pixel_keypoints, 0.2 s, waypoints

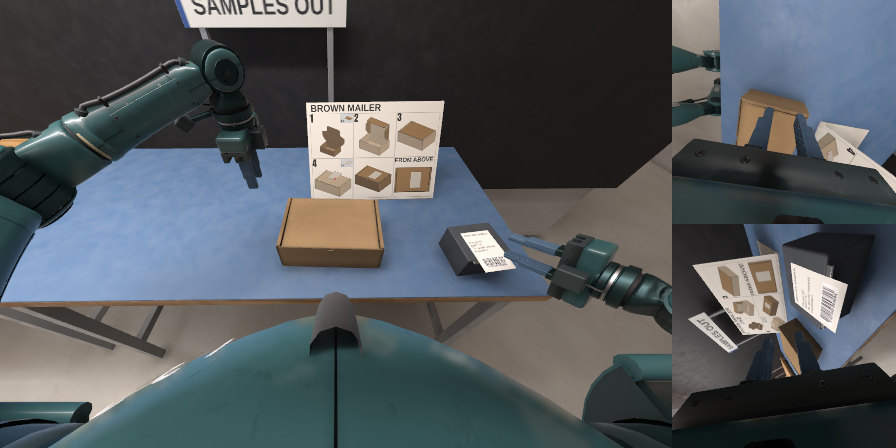R 363 48 455, -50 -33 80, 9 90 43, 30. L -183 -104 502, -1 66 75, -1 -75 66, 30. Base. Head 0 49. Camera 528, 0 -66 -75

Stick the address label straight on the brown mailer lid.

R788614513707537471695565489 L401350500 B500500500 E500500
